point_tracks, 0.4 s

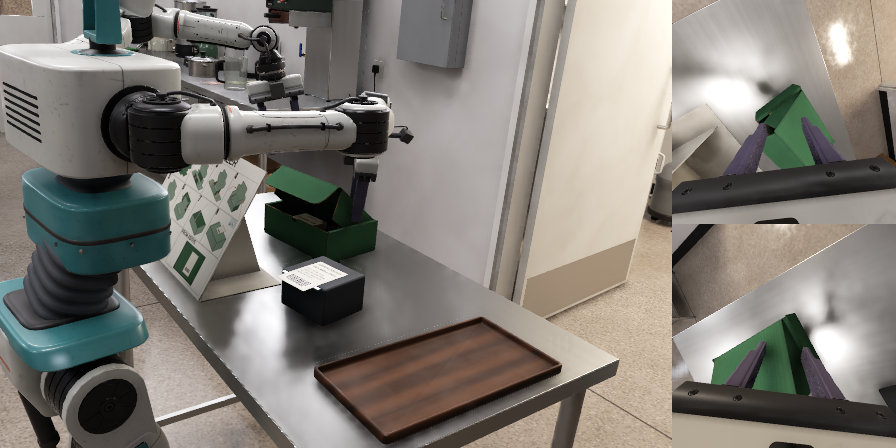R 45 -39 1453, -12 78 62, 2 63 -78, 62. L -123 -191 1542, 17 94 30, 95 -23 19, 62. Base. Camera 573, 7 -94 -34
0: (362.4, 162.8, 1.379)
1: (353.9, 195.5, 1.485)
2: (355.3, 216.9, 1.421)
10: (275.8, 96.9, 1.507)
11: (301.2, 142.2, 1.550)
12: (269.1, 149.0, 1.535)
base: (0.000, 0.000, 0.000)

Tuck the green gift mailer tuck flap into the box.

0: (363.6, 171.3, 1.393)
1: (354.2, 201.6, 1.502)
2: (358.6, 224.0, 1.441)
10: (278.4, 103.6, 1.426)
11: (302.6, 146.7, 1.500)
12: (273.8, 158.1, 1.462)
